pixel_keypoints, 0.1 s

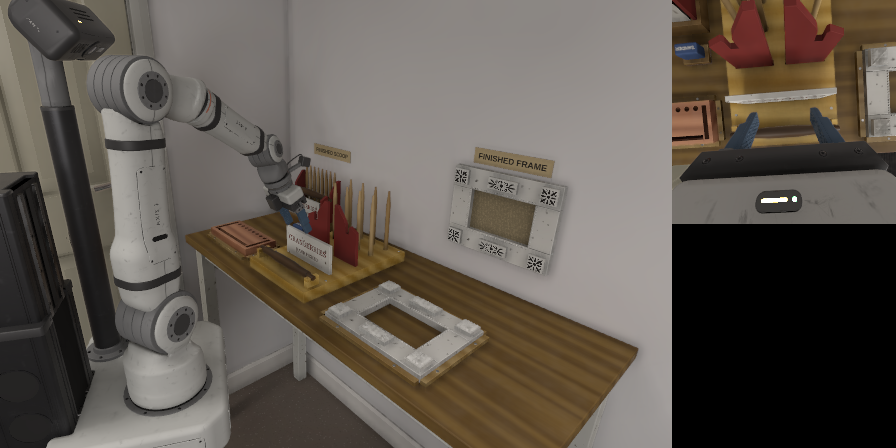R -102 -1 1124, 29 76 58, 66 28 -70, 73. Base. Camera 564, 2 -93 -36

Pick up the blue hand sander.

R437434545444480542463493544 B500500500
